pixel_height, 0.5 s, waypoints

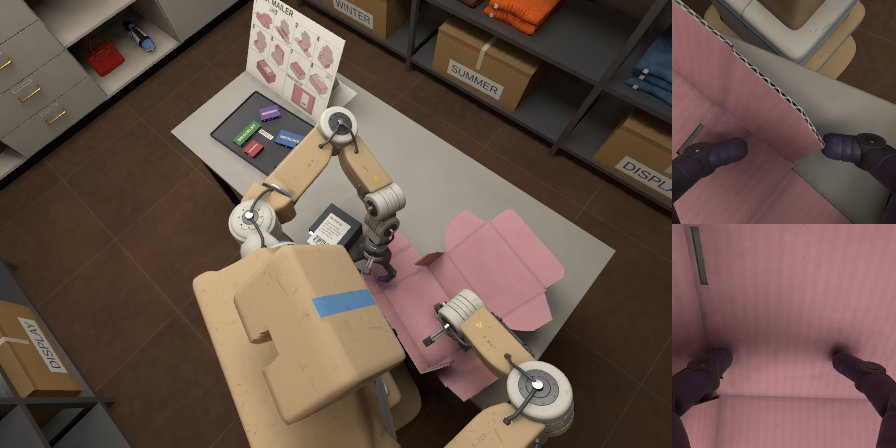R 212 1108 169, 12 99 8, -50 -1 87, 75, tips 0 -47 146, 0 45 146. L -5 1101 314, -16 93 -33, -95 -5 32, 48, tips 0 33 130, 0 -32 131. Base. Camera 1125, -8 91 40, 100 9 0

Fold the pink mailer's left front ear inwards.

R449328010499500500485t500502500i500498501 L387276047489496492501t500499500i500500500 B500500500
